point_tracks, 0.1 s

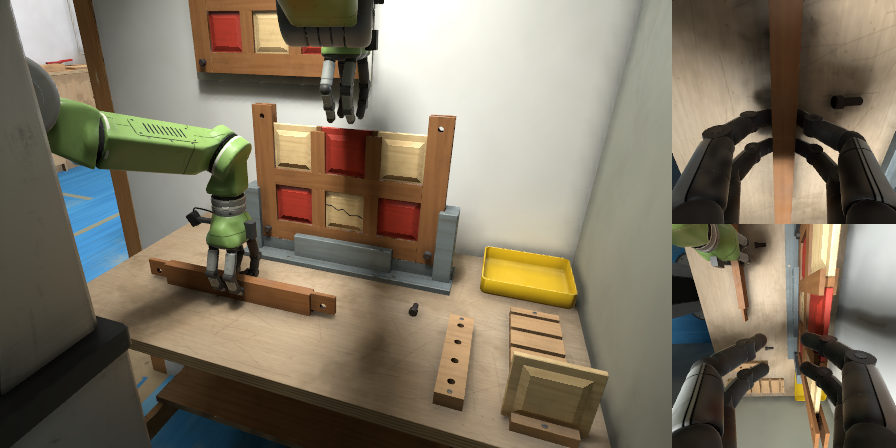R 18 -199 761, 0 92 40, 35 -37 86, 35, tips 18 -25 147, 18 26 146, -18 26 146, -18 -25 146. L -190 113 816, -1 92 40, 36 -37 86, 15, tips 18 15 146, 18 -16 146, -18 -15 146, -18 16 146. Base. Camera 470, 1 -91 -41
0: (345.8, 38.2, 0.714)
1: (339.6, 113.9, 0.738)
2: (349.9, 109.3, 0.785)
3: (0.018, -0.025, 0.147)
4: (0.018, 0.026, 0.146)
5: (-0.018, 0.026, 0.146)
6: (-0.018, -0.025, 0.146)
10: (230.0, 224.6, 0.768)
11: (240.5, 277.6, 0.831)
12: (230.2, 286.6, 0.801)
13: (0.018, 0.015, 0.146)
14: (0.018, -0.016, 0.146)
15: (-0.018, -0.015, 0.146)
16: (-0.018, 0.016, 0.146)
base: (0.000, 0.000, 0.000)

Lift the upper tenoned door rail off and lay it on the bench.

0: (346.6, 41.5, 0.752)
1: (341.0, 113.4, 0.777)
2: (350.6, 108.7, 0.824)
3: (0.018, -0.026, 0.147)
4: (0.018, 0.026, 0.147)
5: (-0.018, 0.026, 0.147)
6: (-0.018, -0.026, 0.146)
10: (229.9, 224.7, 0.768)
11: (238.3, 279.6, 0.825)
12: (232.4, 284.7, 0.808)
13: (0.018, -0.015, 0.129)
14: (0.018, 0.024, 0.121)
15: (-0.018, 0.025, 0.121)
16: (-0.018, -0.023, 0.121)
